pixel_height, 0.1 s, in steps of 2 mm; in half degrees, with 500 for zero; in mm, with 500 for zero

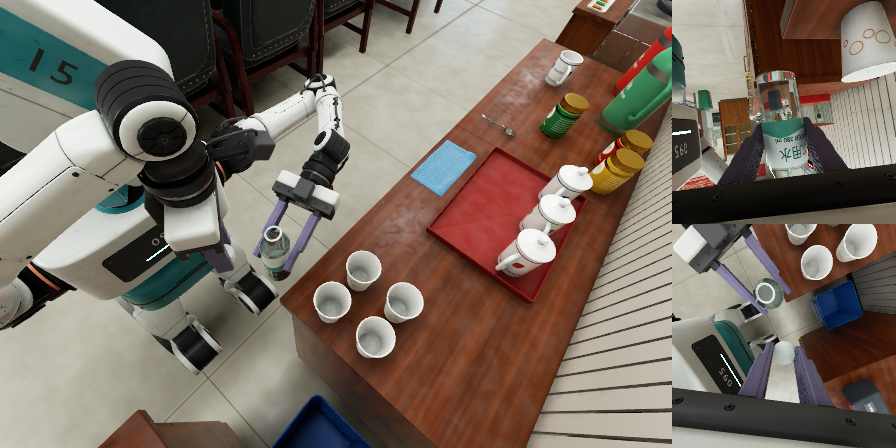R -134 442 211, 1 100 0, 27 0 -96, 30. L -73 565 263, -41 31 -86, 90 0 -43, 54. Camera 1513, 7 85 52, 100 -8 0

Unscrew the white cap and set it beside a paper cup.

R237257521500514497494 L296242473500485500495
